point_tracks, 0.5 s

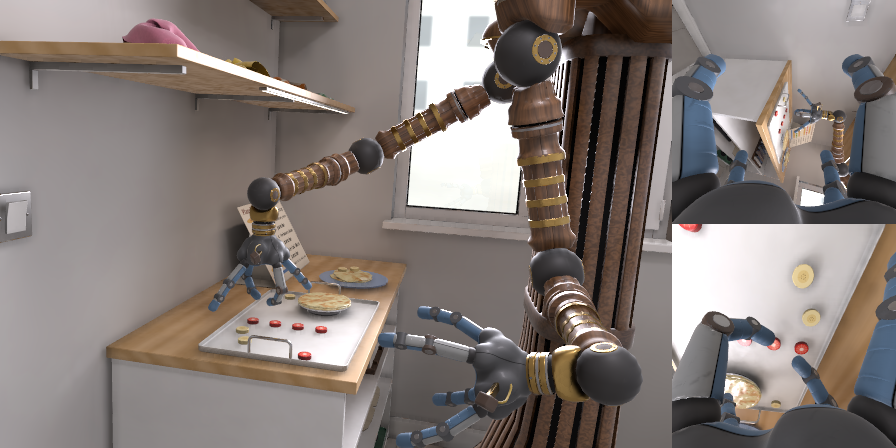R -187 201 1416, -2 98 18, -67 -15 73, 41, tips 0 -30 163, 146 0 157, 0 31 163, -146 0 157. L 132 241 890, -85 13 52, -48 -61 -63, 195, tips 0 110 179, 110 0 179, 0 -110 179, -110 0 179. Base. Camera 512, 5 -99 -16
0: (262.8, 255.7, 1.395)
1: (269.5, 303.8, 1.394)
2: (256.1, 297.9, 1.439)
3: (0.000, -0.030, 0.163)
4: (0.146, 0.000, 0.157)
5: (0.000, 0.031, 0.163)
6: (-0.146, 0.000, 0.157)
10: (489.4, 372.0, 0.828)
11: (388.6, 339.9, 0.822)
12: (439.9, 398.2, 0.958)
13: (0.000, 0.110, 0.179)
14: (0.110, 0.000, 0.179)
15: (0.000, -0.110, 0.179)
16: (-0.110, 0.000, 0.179)
base: (0.000, 0.000, 0.000)

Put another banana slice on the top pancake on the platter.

0: (245.6, 276.4, 1.319)
1: (253.5, 327.1, 1.320)
2: (237.3, 320.6, 1.359)
4: (0.146, 0.000, 0.158)
6: (-0.146, 0.000, 0.158)
10: (489.5, 372.4, 0.828)
11: (388.8, 340.0, 0.822)
12: (439.9, 398.5, 0.958)
